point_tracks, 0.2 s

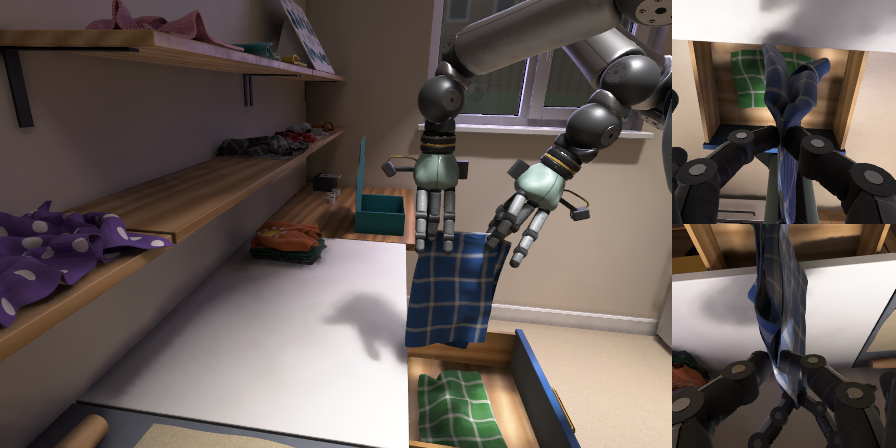R 290 21 723, -54 76 36, -18 31 -93, 0, tips 0 -16 144, 23 87 142, 0 1 146, -23 77 145. L 178 13 735, 1 95 31, 18 -31 93, 0, tips 0 8 144, 23 -77 145, 0 -9 145, -23 -78 145. Base. Camera 1268, 2 -95 -32
0: (541.1, 182.2, 0.680)
1: (492.2, 232.6, 0.732)
2: (494.4, 236.3, 0.714)
3: (0.000, -0.016, 0.144)
4: (0.023, 0.087, 0.142)
5: (0.000, 0.001, 0.146)
6: (-0.023, 0.077, 0.145)
10: (435.3, 165.9, 0.698)
11: (430.5, 228.4, 0.744)
12: (431.0, 231.8, 0.726)
13: (0.000, 0.008, 0.144)
14: (0.023, -0.077, 0.145)
15: (0.000, -0.009, 0.145)
16: (-0.023, -0.078, 0.145)
base: (0.000, 0.000, 0.000)

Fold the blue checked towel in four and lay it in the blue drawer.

0: (545.5, 181.3, 0.678)
1: (496.0, 231.8, 0.730)
2: (498.3, 235.6, 0.711)
3: (0.000, 0.014, 0.127)
4: (0.023, 0.088, 0.140)
5: (0.000, -0.041, 0.109)
10: (437.6, 164.0, 0.696)
11: (432.1, 226.8, 0.742)
12: (432.6, 230.2, 0.724)
13: (0.000, -0.022, 0.124)
15: (0.000, 0.033, 0.113)
16: (-0.023, -0.078, 0.144)
